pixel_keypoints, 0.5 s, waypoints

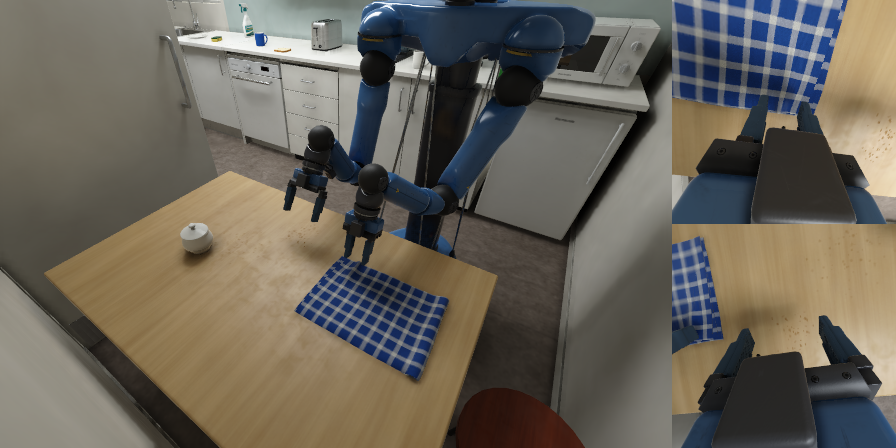R -105 -36 927, -28 94 20, -84 -34 42, 94. L 57 89 852, -16 90 40, -84 -33 42, 44. Camera 1402, -1 -77 -64

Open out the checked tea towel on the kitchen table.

R475423500 L528502523
